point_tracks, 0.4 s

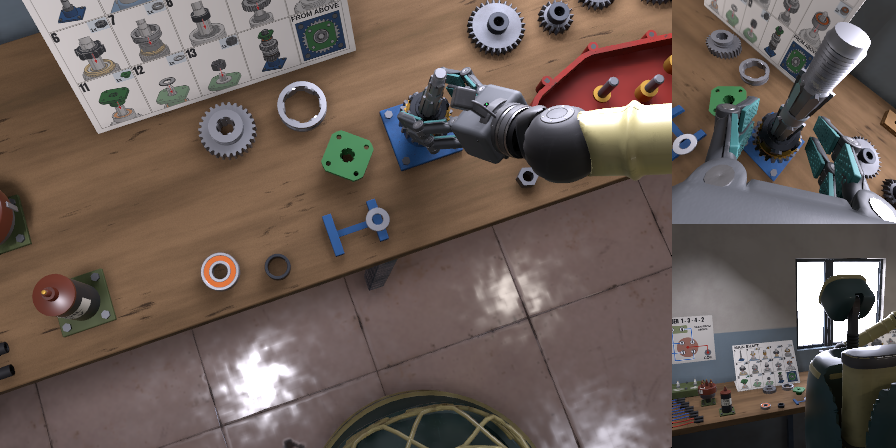R 134 -162 1000, -53 -32 79, 66 -74 14, 72. Base. Camera 1822, 0 -20 -98
0: (493.4, 123.2, 0.906)
1: (410.8, 129.1, 0.994)
2: (453.5, 81.1, 1.007)
base: (0.000, 0.000, 0.000)

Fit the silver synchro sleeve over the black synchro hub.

0: (529.9, 150.6, 0.859)
1: (440.1, 154.1, 0.947)
2: (484.7, 103.5, 0.960)
